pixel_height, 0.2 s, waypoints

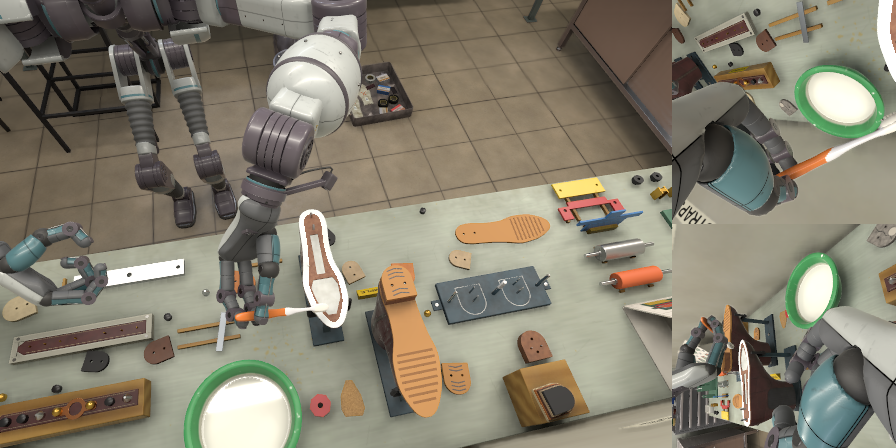R -370 610 299, 87 1 50, 40 59 -70, 16, tips 24 33 133, 26 84 136, 9 54 93. L -101 588 192, 16 27 -95, 72 -69 -8, 4, tips 20 -45 153, 31 -68 154, 6 -70 156. Base. Camera 909, 3 86 51, 100 -3 0

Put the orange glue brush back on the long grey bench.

R106250299500502500501t500499500i500500500m500500500 L253303326501496509496t503473490i499514494m500510496 B500500500
